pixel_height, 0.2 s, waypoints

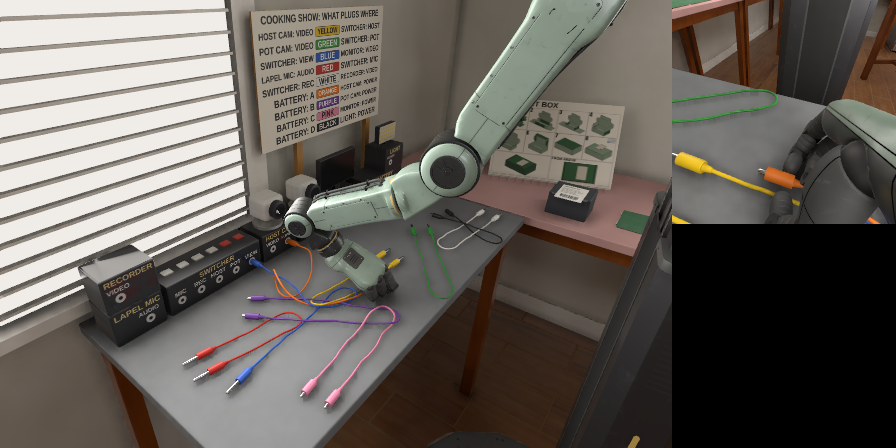R 99 636 841, 27 88 39, 76 5 -64, 10, tips 22 35 129, 24 77 130, 8 52 90, -14 48 80. Base. Camera 635, 0 48 88, 100 -1 0

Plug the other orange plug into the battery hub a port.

R374285000500500500494t500504500i500495500m500500500r500500500 B501500500
